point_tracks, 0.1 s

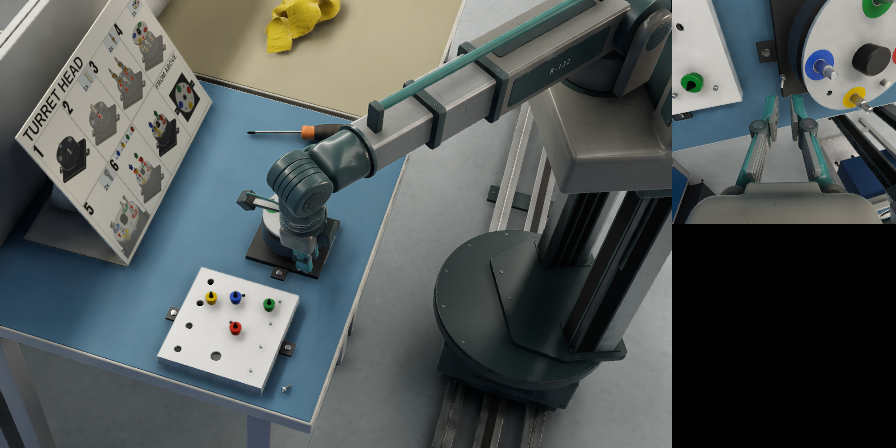R -46 52 1497, 2 47 88, 36 -82 44, 13. Camera 2065, 7 -63 -78
0: (302.5, 219.8, 1.391)
1: (302.2, 264.4, 1.490)
2: (309.9, 247.2, 1.504)

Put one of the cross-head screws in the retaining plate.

0: (302.0, 231.2, 1.412)
1: (301.8, 273.1, 1.512)
2: (310.5, 256.3, 1.525)
